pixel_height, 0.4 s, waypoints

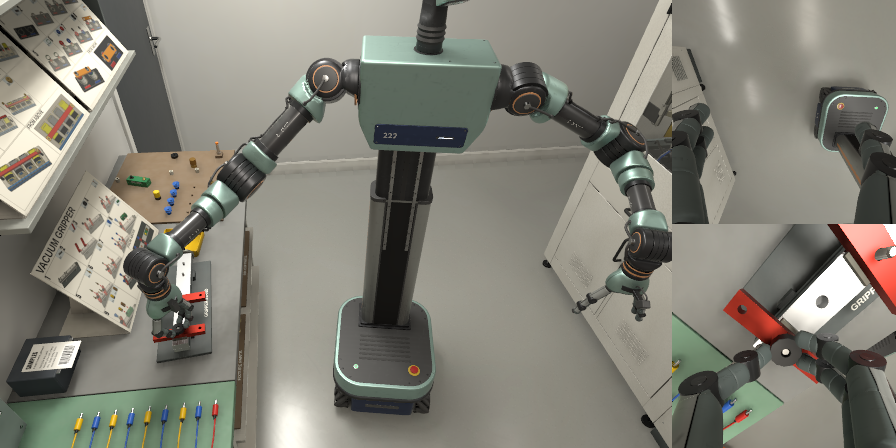R -396 950 669, 4 100 4, 51 -6 86, 20, tips 0 -19 145, 12 18 146, -12 18 146. L 699 908 696, 0 100 0, -100 0 7, 126, tips 0 75 145, 12 -74 147, -12 -74 147. Base. Camera 1046, 1 66 75, 100 -1 0

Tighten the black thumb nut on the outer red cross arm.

R176326096500604501485t500510496i500492498m500491497 L607310138500500500500 B500500500
